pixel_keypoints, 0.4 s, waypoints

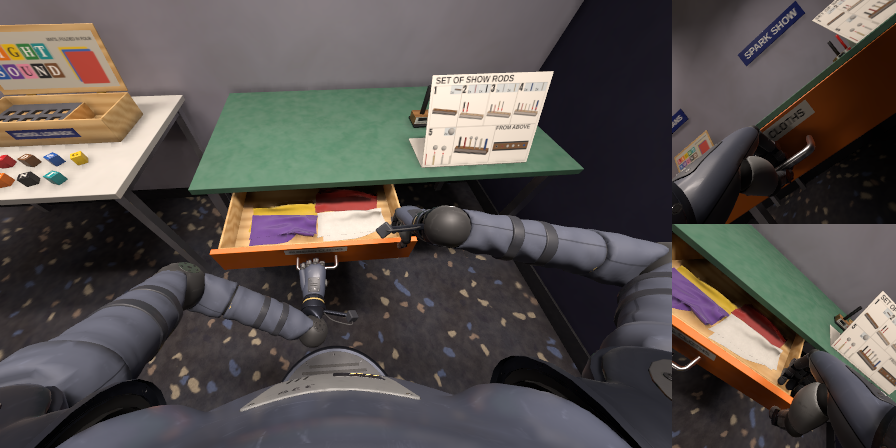R 169 35 605, 0 58 81, -8 -81 58, 32, tips 15 23 124, 21 70 126, 4 71 125, -13 70 122, -27 73 109. L -53 146 741, -3 -7 100, 4 100 7, 0, tips 15 -43 124, 20 -53 125, 5 -49 124, -13 -50 122, -28 -58 109. Base. Head -3 54. Camera 1380, 0 -58 -81

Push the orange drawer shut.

R573475500563532496559504504t500500500i500501500m500500500r500500500l500499500 L480508642481507620481500621t502480491i500509496m500503498r501503498l501501500 B500500500
